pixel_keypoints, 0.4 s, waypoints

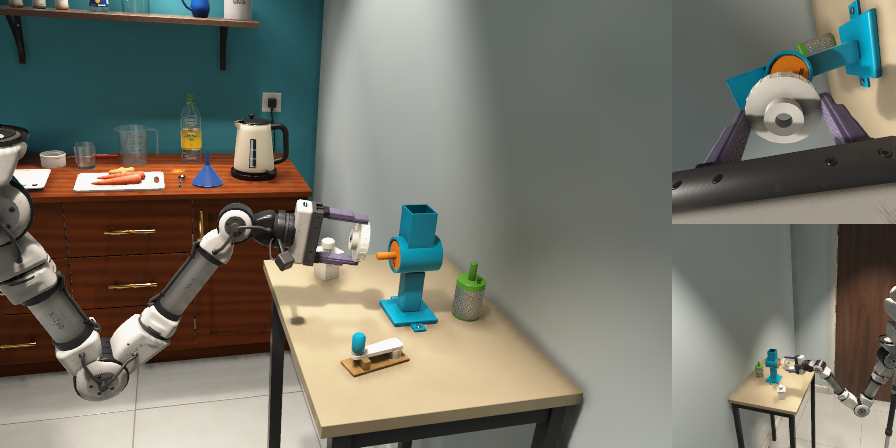R 38 30 1094, 98 14 15, -20 88 42, 76. Base. Camera 1417, 7 -93 -37

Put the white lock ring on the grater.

R462551474527514491524579481 B500500500
